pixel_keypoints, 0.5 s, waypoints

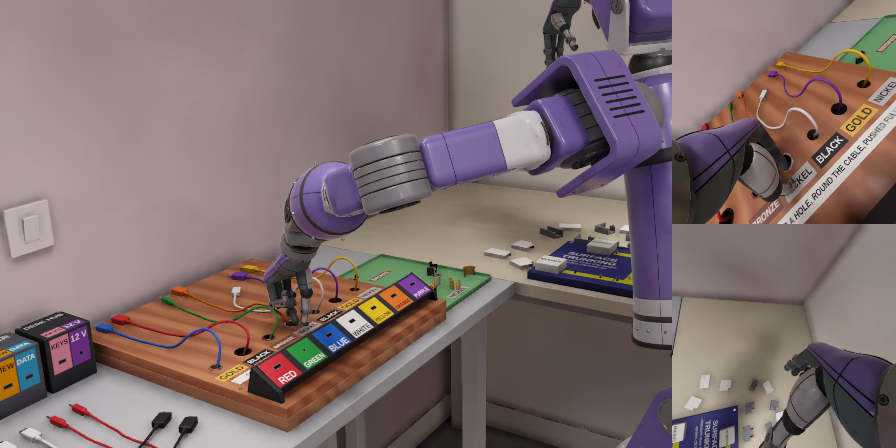R 529 -391 1909, 14 97 -19, -19 21 96, 96, tips 15 -12 123, 21 106 124, 4 106 125, -13 107 122. L -66 168 1464, 18 97 14, 65 -1 -76, 5, tips 15 -33 124, 15 -61 126, 7 -43 74, -10 -40 67. Base. Camera 645, -5 -96 -29

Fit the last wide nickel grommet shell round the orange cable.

R714179500t500500500 L450548501468645500457644503t500500500i500500499m500500500r500500499 B500500500
